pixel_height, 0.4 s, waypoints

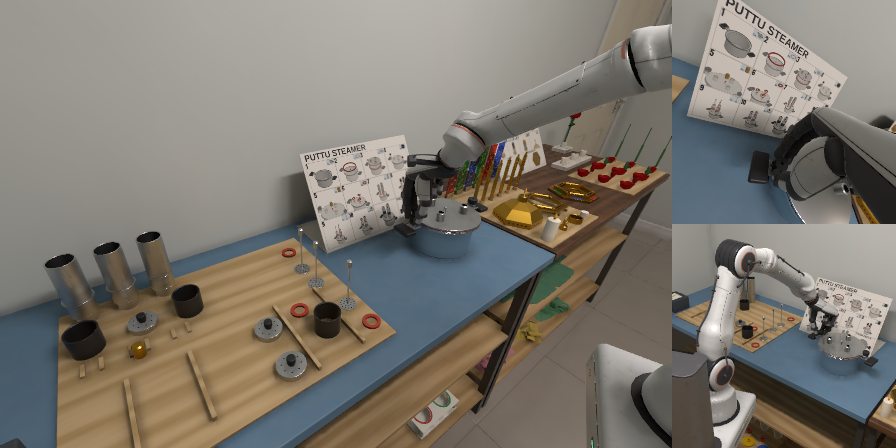R 231 438 803, -1 100 -1, -19 1 98, 18, tips 21 47 176, 34 86 177, 9 85 178, -14 60 79, -31 60 72. Base. Camera 571, 1 50 86, 100 -2 0

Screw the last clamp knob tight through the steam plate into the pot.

R414215133500566499485t501507498i499496499m500495498r500500500l501499500 B500500500
